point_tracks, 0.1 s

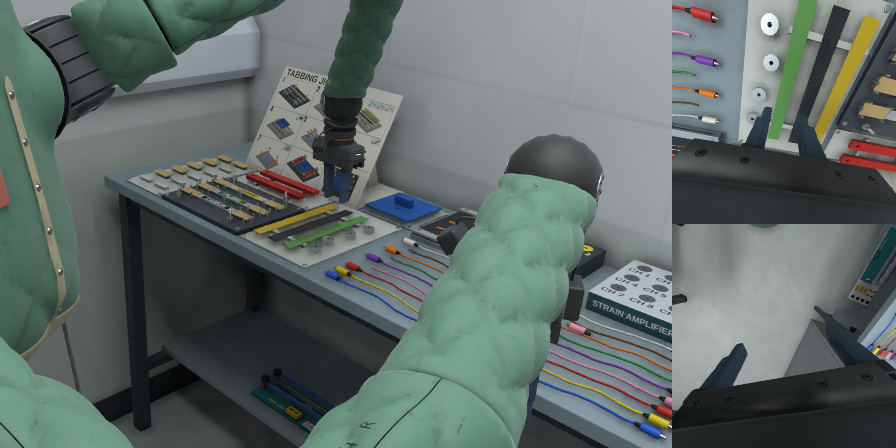R 186 153 759, -6 92 39, 19 -38 91, 110. L 0 -66 1637, -5 92 39, -73 -30 62, 34. Base. Camera 1500, 5 -92 -39
0: (535.6, 267.3, 0.711)
1: (518.9, 410.7, 0.700)
2: (514.6, 339.3, 0.818)
10: (337.8, 140.9, 1.589)
11: (326.1, 189.8, 1.653)
12: (344.0, 196.6, 1.620)
base: (0.000, 0.000, 0.000)

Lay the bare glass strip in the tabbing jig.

0: (535.6, 267.5, 0.711)
1: (518.9, 411.0, 0.699)
2: (514.7, 339.4, 0.817)
10: (337.9, 144.1, 1.591)
11: (326.2, 192.8, 1.655)
12: (344.0, 199.7, 1.622)
